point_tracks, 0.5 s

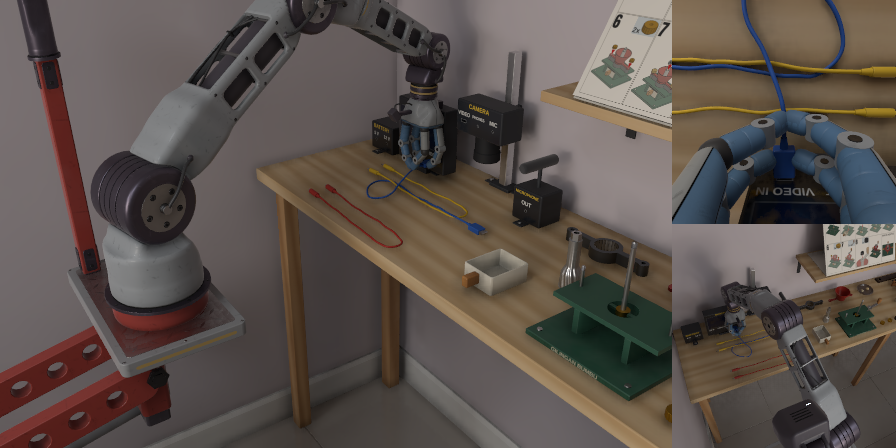R 188 -139 1608, 0 90 43, -56 -35 75, 0, tips 18 -2 146, 18 7 146, -18 14 145, -18 -15 145. Base. Camera 655, -3 -89 -45
0: (421.8, 109.3, 1.557)
1: (421.7, 162.4, 1.601)
2: (415.9, 159.9, 1.616)
3: (0.018, -0.002, 0.146)
4: (0.018, 0.007, 0.146)
5: (-0.018, 0.014, 0.145)
6: (-0.018, -0.015, 0.145)
base: (0.000, 0.000, 0.000)

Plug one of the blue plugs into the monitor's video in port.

0: (423.2, 108.4, 1.560)
1: (423.4, 161.5, 1.604)
2: (417.6, 158.9, 1.619)
3: (0.018, 0.041, 0.106)
4: (0.018, -0.047, 0.086)
5: (-0.018, -0.040, 0.094)
6: (-0.018, 0.040, 0.094)
